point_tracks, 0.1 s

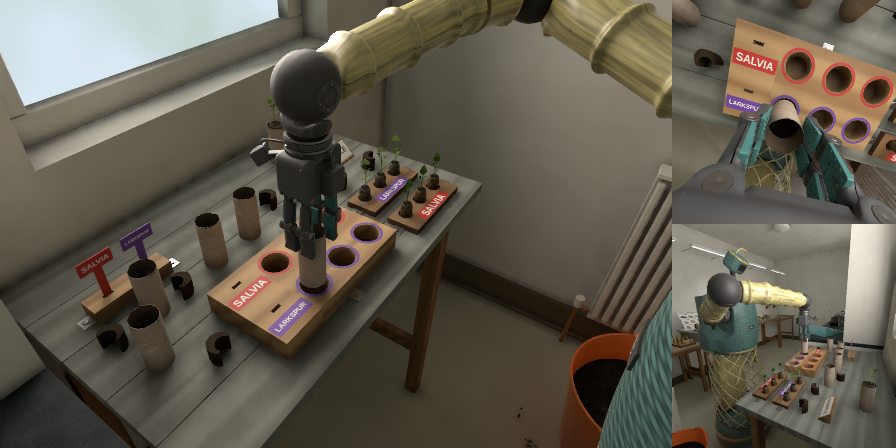R -37 15 706, 0 78 62, 58 -50 64, 42. Camera 1451, 0 -78 -62
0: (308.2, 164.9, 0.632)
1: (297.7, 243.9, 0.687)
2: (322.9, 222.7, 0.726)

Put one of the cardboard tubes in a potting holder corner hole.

0: (308.3, 166.5, 0.634)
1: (298.9, 244.8, 0.690)
2: (323.0, 224.2, 0.728)
